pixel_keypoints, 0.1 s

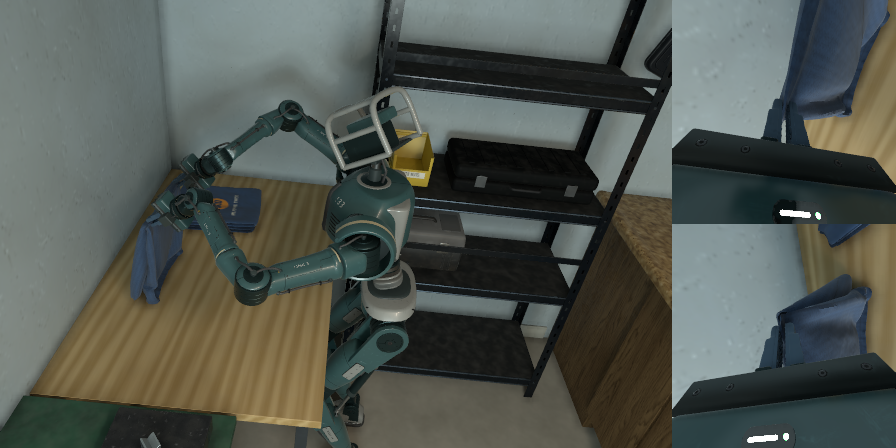R -515 -137 1784, -78 28 56, 56 71 43, 6. L -532 -10 1587, -78 26 57, 55 71 44, 7. Base. Camera 2025, 9 -83 -55

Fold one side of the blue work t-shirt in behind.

R372427505348444508351449505 L349485505330510508320497506
